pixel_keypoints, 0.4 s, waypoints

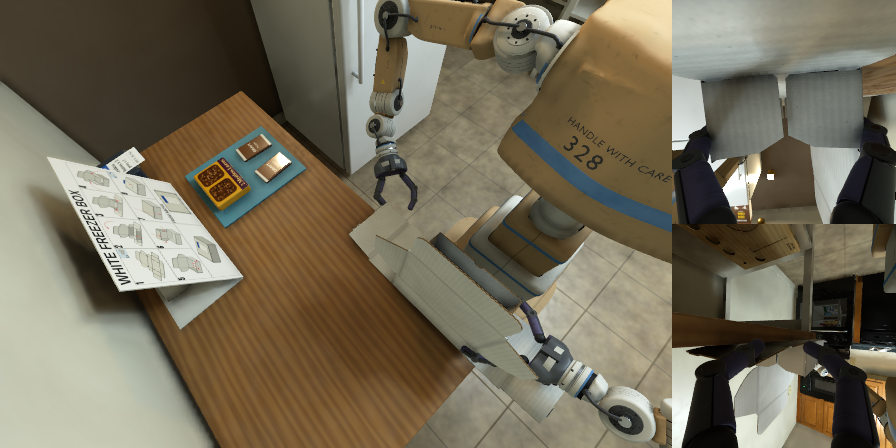R 178 -46 852, 21 98 -7, 98 -21 2, 45, tips 0 -31 146, 0 31 147. L 328 208 651, -60 -41 69, -74 60 -29, 126, tips 0 84 138, 0 -81 140. Base. Camera 1574, -8 -45 -89

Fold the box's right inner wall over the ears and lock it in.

R541408437549477442573460453t500500500i500500500 L711703502630679502670609502t500480508i500541509 B500500500
